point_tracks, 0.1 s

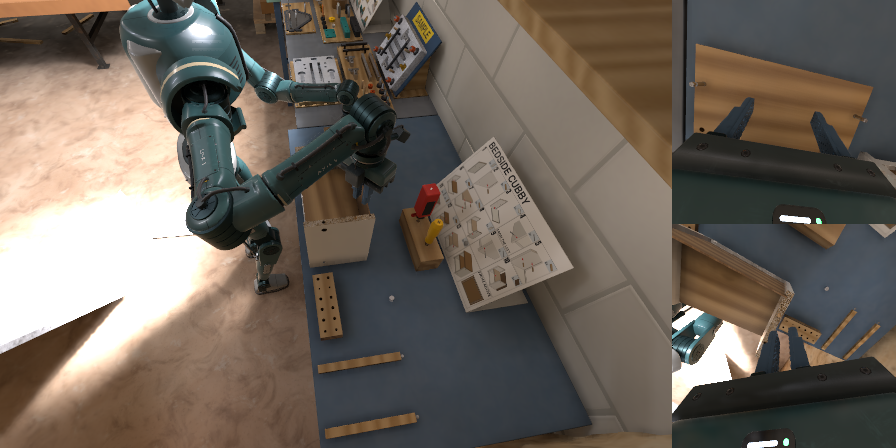R 57 -63 689, -2 53 84, 75 56 -34, 14. L 90 -324 1176, 25 48 84, 15 84 -52, 80. Base. Camera 1712, 1 -53 -85
0: (366.2, 155.6, 0.587)
1: (354.8, 190.4, 0.694)
2: (366.9, 198.6, 0.683)
10: (352.6, 112.9, 1.075)
11: (361.5, 146.9, 1.150)
12: (356.4, 128.4, 1.202)
base: (0.000, 0.000, 0.000)

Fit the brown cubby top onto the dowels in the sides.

0: (366.1, 155.6, 0.587)
1: (354.8, 190.4, 0.695)
2: (366.9, 198.6, 0.683)
10: (352.2, 116.8, 1.087)
11: (361.1, 150.2, 1.162)
12: (356.0, 131.8, 1.214)
